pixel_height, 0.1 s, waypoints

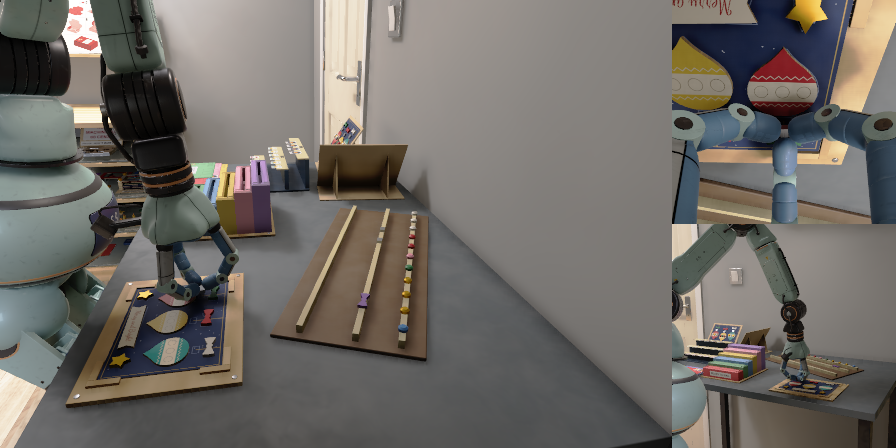R -183 318 492, 12 99 3, 29 -6 95, 8, tips 0 -11 132, 9 7 133, -11 7 134. Base. Camera 336, 1 40 92, 100 -2 0

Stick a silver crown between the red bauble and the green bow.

R199291013500501500492t500505496i492495494m506496495 B500500500
